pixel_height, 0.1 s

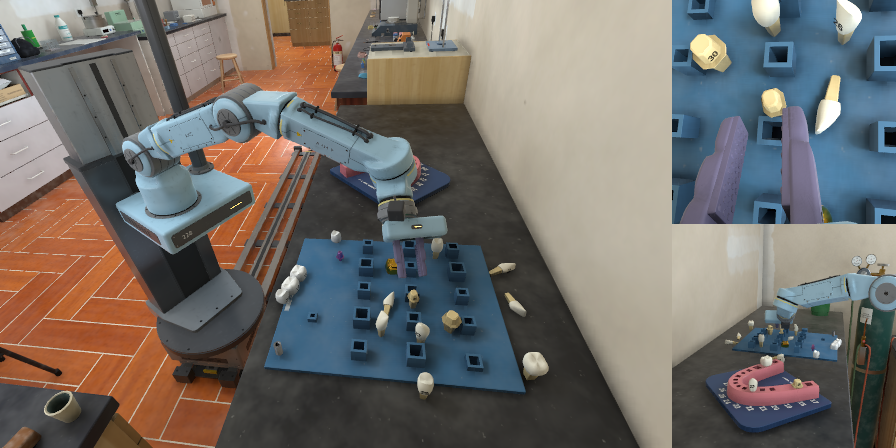R 94 417 407, 6 65 -76, -100 0 -7, 23. Camera 491, -4 61 79, 100 6 0

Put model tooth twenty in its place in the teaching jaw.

R406278064500500500500
